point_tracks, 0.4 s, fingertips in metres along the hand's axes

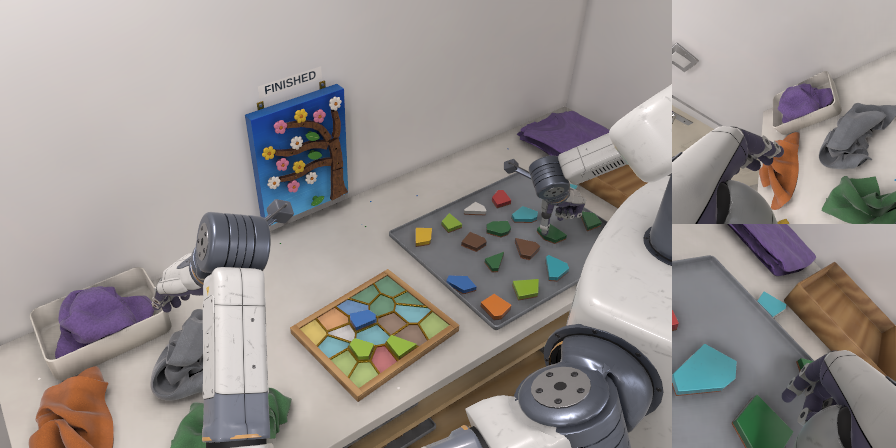R 516 -3 1513, 5 77 64, 70 -48 52, 35, tips 15 12 124, 14 82 126, 6 44 74, -10 40 66, -21 39 59. L -183 128 915, 5 77 63, 79 36 -49, 96, tips 15 12 123, 21 -106 124, 4 -106 125, -12 -107 122, -28 -104 102. Base. Camera 1028, -5 -77 -63
0: (561.1, 180.6, 1.437)
1: (546.0, 227.2, 1.499)
2: (558.2, 216.1, 1.528)
3 thumb: (0.015, 0.012, 0.124)
4 index: (0.014, 0.082, 0.126)
5 middle: (0.006, 0.044, 0.074)
6 ring: (-0.010, 0.040, 0.066)
7 little: (-0.021, 0.039, 0.059)
10: (192.0, 249.5, 0.839)
11: (236.6, 329.6, 0.886)
12: (180.6, 295.0, 0.944)
13 thumb: (0.015, 0.012, 0.123)
14 index: (0.021, -0.106, 0.124)
15 middle: (0.004, -0.106, 0.125)
16 ring: (-0.012, -0.107, 0.122)
17 little: (-0.028, -0.104, 0.102)
base: (0.000, 0.000, 0.000)

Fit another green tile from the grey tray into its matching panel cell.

0: (559.5, 187.0, 1.450)
1: (544.3, 233.0, 1.511)
2: (556.4, 222.0, 1.540)
4 index: (0.014, 0.081, 0.126)
5 middle: (0.006, 0.043, 0.074)
10: (192.1, 249.5, 0.839)
11: (236.7, 329.6, 0.886)
12: (180.8, 295.0, 0.944)
